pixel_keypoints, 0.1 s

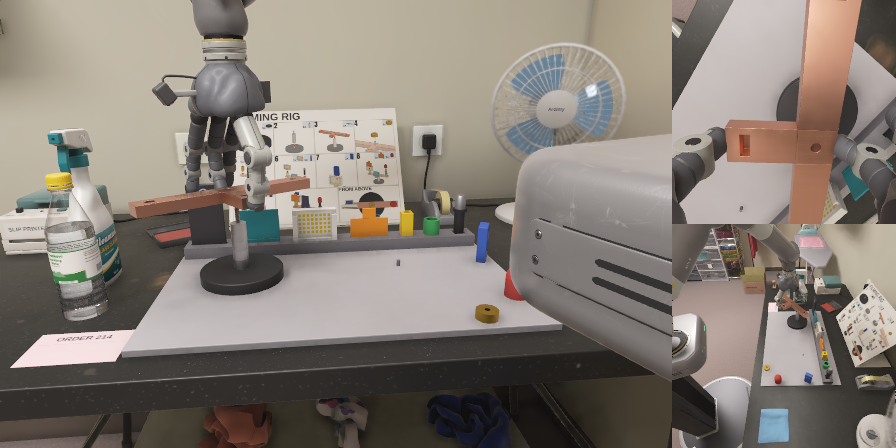R -149 -54 665, 1 95 30, -62 -23 75, 88, tips 0 -59 176, 30 95 176, 0 52 178, -30 94 176. Camera 330, -2 -95 -30

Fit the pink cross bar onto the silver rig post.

R391321522402453522393432523t500519499i500500500m500474496r500500500
